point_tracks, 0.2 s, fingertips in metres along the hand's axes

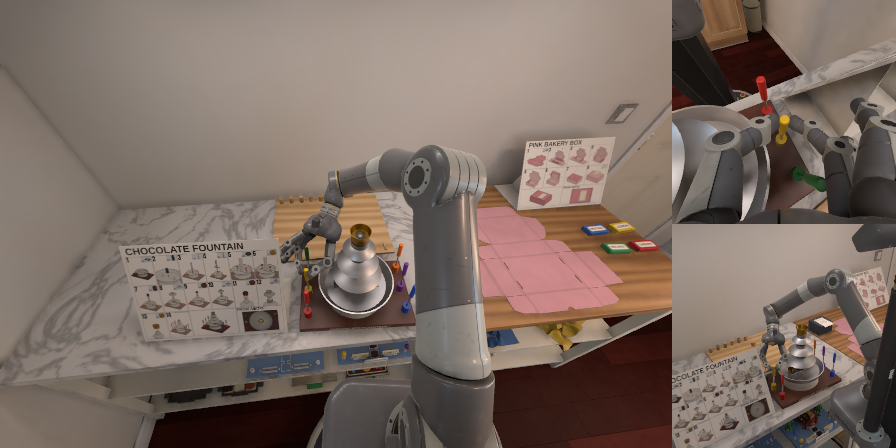R -86 136 751, -37 93 -5, -90 -34 28, 8, tips 0 -17 176, 30 95 176, 0 15 178, -30 95 176. Base. Camera 782, 0 -70 -71
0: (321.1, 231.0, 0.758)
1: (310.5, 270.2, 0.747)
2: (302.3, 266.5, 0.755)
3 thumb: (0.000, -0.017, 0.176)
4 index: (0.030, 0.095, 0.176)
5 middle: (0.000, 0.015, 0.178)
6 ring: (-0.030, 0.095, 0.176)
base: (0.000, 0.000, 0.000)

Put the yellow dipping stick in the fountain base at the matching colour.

0: (321.3, 231.1, 0.758)
1: (310.8, 270.4, 0.747)
2: (302.1, 266.4, 0.756)
3 thumb: (0.000, -0.018, 0.176)
4 index: (0.030, 0.095, 0.175)
5 middle: (0.000, 0.016, 0.178)
